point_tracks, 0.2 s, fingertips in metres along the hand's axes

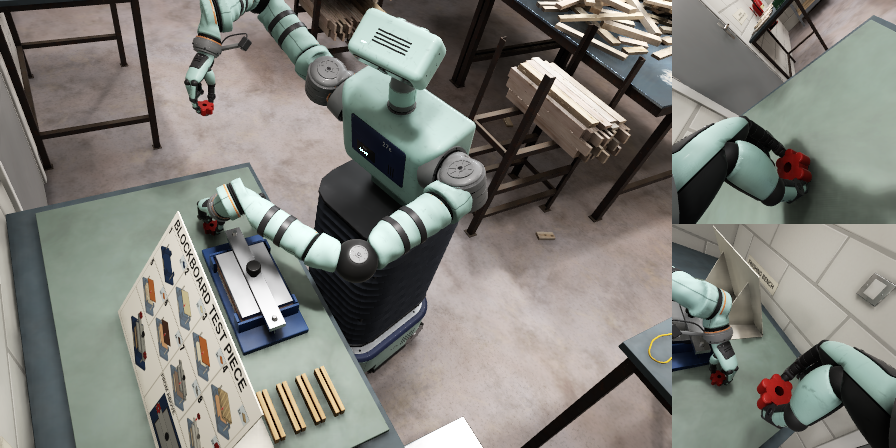R -304 -273 1186, 3 79 61, -53 53 -66, 16, tips 11 19 104, 13 58 105, 5 38 53. L -305 5 1262, -14 66 74, 78 53 -33, 16, tips 13 -20 104, 13 -59 105, 5 -37 59. Base. Camera 1830, 14 -66 -74
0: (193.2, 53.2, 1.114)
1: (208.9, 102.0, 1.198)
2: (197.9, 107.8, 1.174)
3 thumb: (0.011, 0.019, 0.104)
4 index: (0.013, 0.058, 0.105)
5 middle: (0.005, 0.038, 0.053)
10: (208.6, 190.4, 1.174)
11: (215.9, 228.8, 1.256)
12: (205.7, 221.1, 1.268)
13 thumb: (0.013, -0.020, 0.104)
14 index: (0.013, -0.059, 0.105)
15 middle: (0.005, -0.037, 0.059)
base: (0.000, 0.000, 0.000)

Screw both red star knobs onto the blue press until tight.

0: (193.3, 53.1, 1.114)
1: (206.7, 103.1, 1.193)
2: (200.4, 106.5, 1.180)
3 thumb: (0.013, 0.034, 0.101)
4 index: (0.015, 0.044, 0.101)
10: (208.7, 190.3, 1.174)
11: (213.8, 227.1, 1.259)
12: (207.9, 222.6, 1.266)
13 thumb: (0.014, -0.034, 0.101)
14 index: (0.015, -0.042, 0.100)
15 middle: (0.005, -0.037, 0.057)
